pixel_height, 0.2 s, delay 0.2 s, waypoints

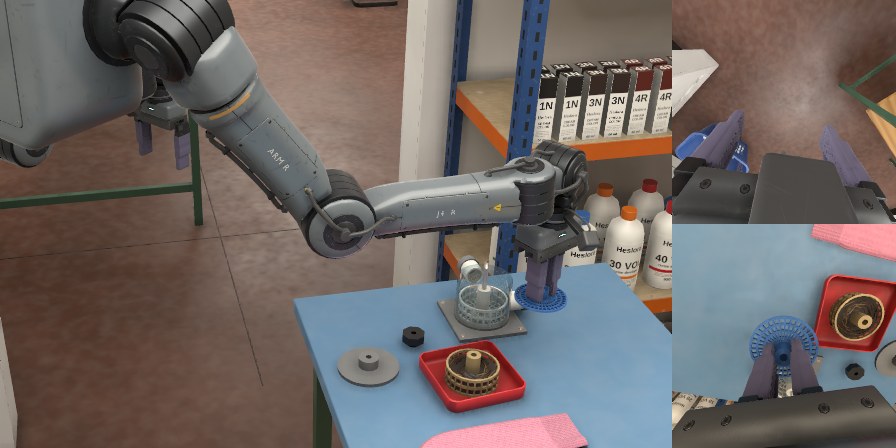R 334 845 1325, 1 100 0, -80 1 -60, 19. L -327 866 1832, 0 100 0, 79 0 -61, 94. Base. Camera 975, 1 49 87, 100 -2 0

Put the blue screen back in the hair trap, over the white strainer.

R493243154500500500490 L163154110 B500500500
